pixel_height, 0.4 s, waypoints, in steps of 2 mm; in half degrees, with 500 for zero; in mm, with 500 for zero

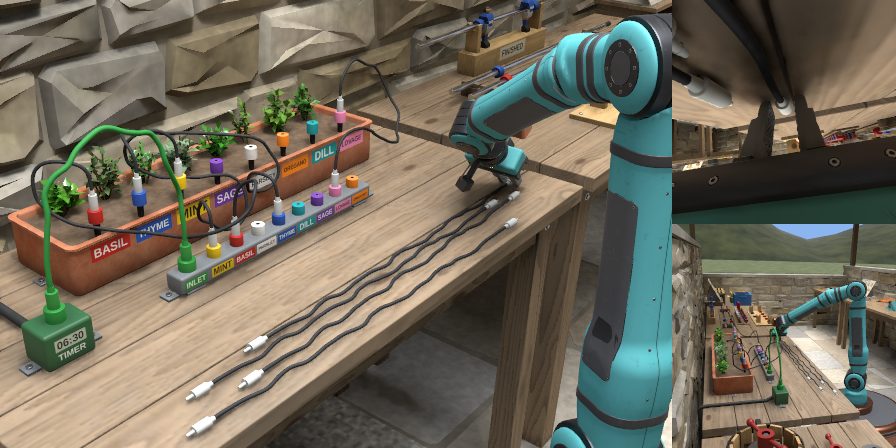R 364 711 1580, 45 71 55, -77 0 64, 22. Camera 1527, 0 46 89, 100 -1 0

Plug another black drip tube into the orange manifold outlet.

R509178408500500500493
